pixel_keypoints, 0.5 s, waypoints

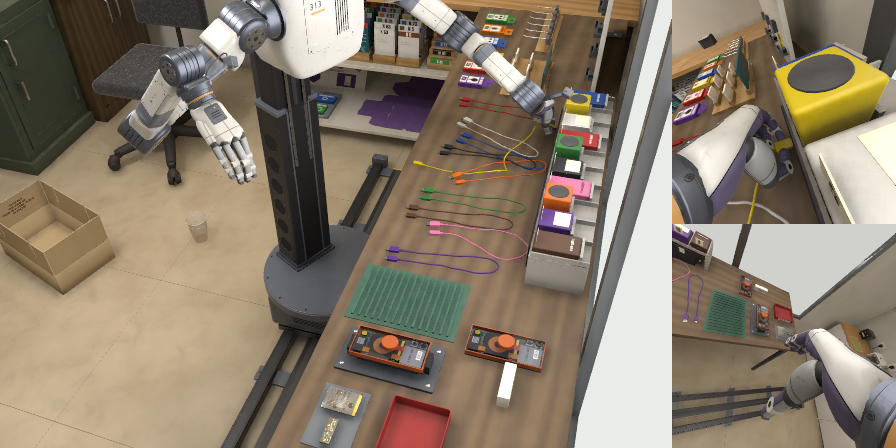R -215 -131 1473, 7 75 66, 66 46 -59, 96, tips 15 -12 123, 21 106 124, 4 106 125, -13 107 122, -28 104 102. L 644 -282 2081, 39 73 57, -30 68 -67, 4, tips 15 -33 106, 18 -59 108, 6 -45 63, -10 -43 56, -22 -42 51. Base. Camera 1237, -6 -75 -66

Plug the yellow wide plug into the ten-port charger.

R389335500384390500415424500 L708309498717360499718356497t505480489i505519487m500500500r500500500l500501501 B500500500
